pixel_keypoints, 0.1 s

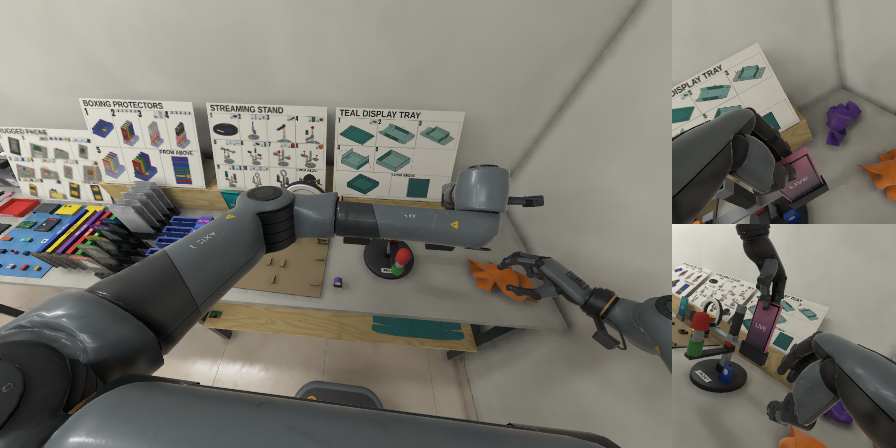R 439 134 568, -45 24 86, -20 -97 17, 37, tips 17 20 123, 26 73 124, 6 73 125, -13 40 66. L 311 -20 570, 24 61 75, -12 79 -60, 2, tips 17 -35 123, 24 -54 124, 6 -53 124, -14 -42 57. Head 6 50. Camera 708, 0 -64 -77

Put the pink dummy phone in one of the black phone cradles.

R735574499t499499500i500500500m500501500r500500500 L629435505620492508620485500t505464481i499518491m500521487r500500500
